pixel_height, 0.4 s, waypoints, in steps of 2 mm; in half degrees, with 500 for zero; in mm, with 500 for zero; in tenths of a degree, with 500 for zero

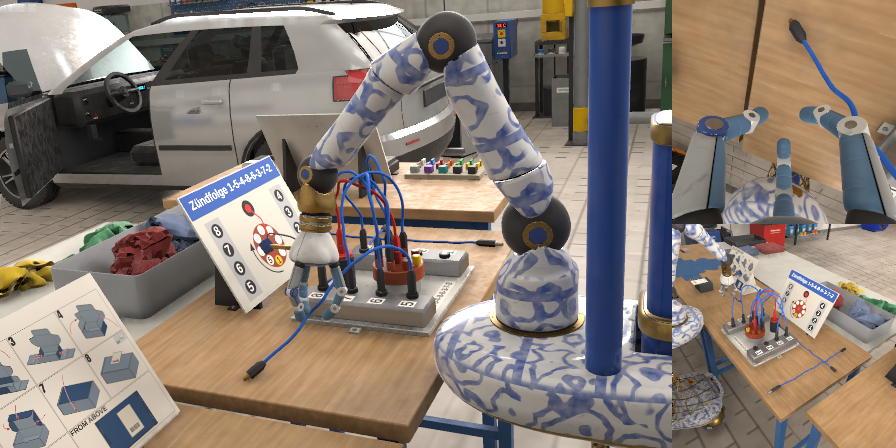R -95 543 1218, -14 97 -20, 60 25 76, 42, tips 0 -29 147, 25 14 146, -25 14 146. Base. Camera 1496, -3 30 95, 100 9 0

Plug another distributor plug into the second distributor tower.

R275326462512561500500t500500500i500500500m501500500 B500500500
